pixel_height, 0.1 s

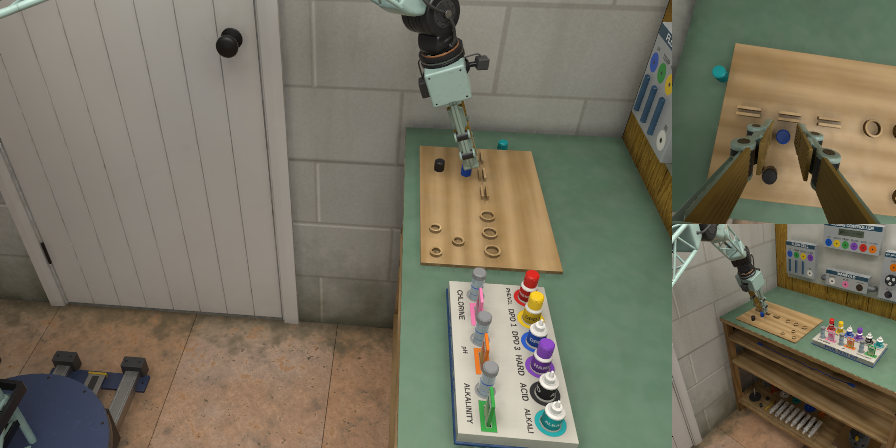R 295 756 1155, 34 94 -4, -10 0 -99, 35. Camera 821, 0 64 77, 100 0 0

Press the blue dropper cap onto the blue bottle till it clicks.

R467158051500500500500
